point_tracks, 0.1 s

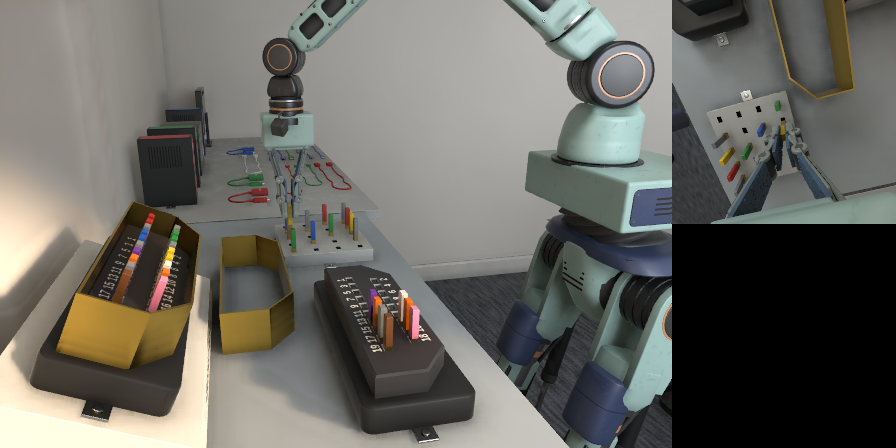R -91 -33 1037, 1 95 31, -98 7 -19, 7. Base. Camera 394, -1 -95 -31
0: (286.5, 145.0, 1.000)
1: (295.3, 205.7, 1.039)
2: (281.7, 206.5, 1.035)
base: (0.000, 0.000, 0.000)

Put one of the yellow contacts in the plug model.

0: (289.2, 125.9, 0.973)
1: (296.5, 189.0, 1.012)
2: (286.1, 189.6, 1.008)
